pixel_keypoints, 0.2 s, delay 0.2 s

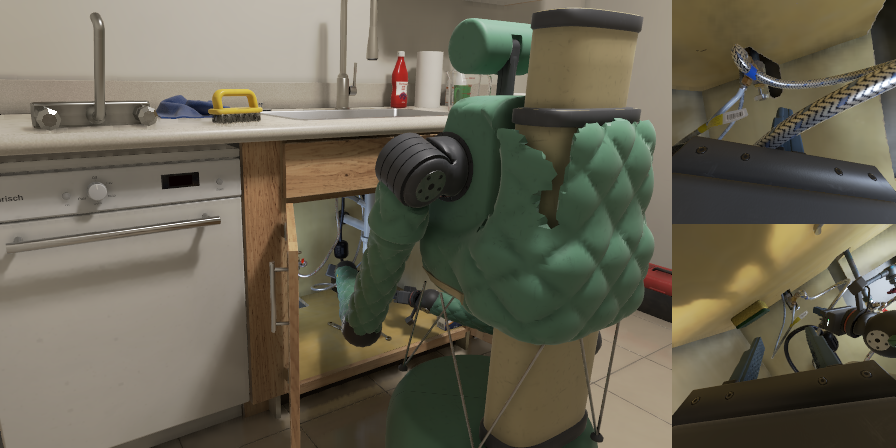R 221 284 1938, -57 3 82, -81 -19 -56, 58. L -1 220 2095, -19 17 97, -93 -34 -12, 0. Base. Camera 906, 1 -96 -28

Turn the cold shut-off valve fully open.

R576610500 L496562531496576527500577526 B500500500
